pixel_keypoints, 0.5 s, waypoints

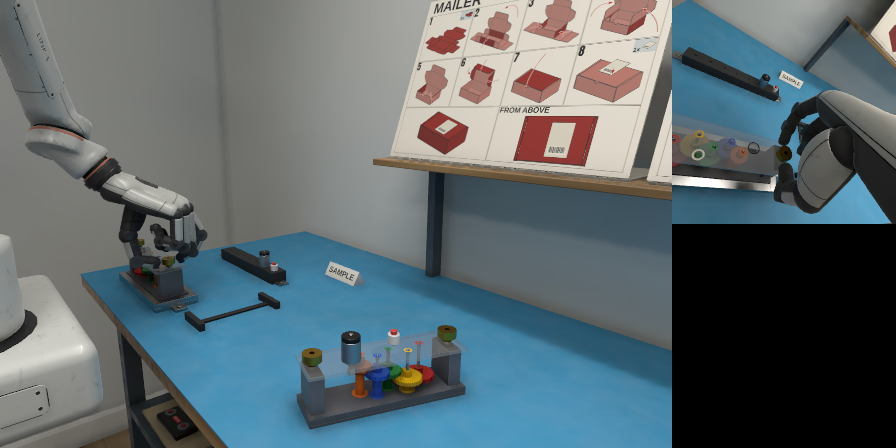R -313 80 918, 7 96 25, 95 -14 29, 13, tips 16 42 154, 33 89 157, 9 62 99, -14 58 89, -31 58 80. Base. Camera 361, -1 -97 -23

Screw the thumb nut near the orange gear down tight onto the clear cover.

R324469500329563502339561498t499515498i502484496m500500500r500500500l501500500 B500500500
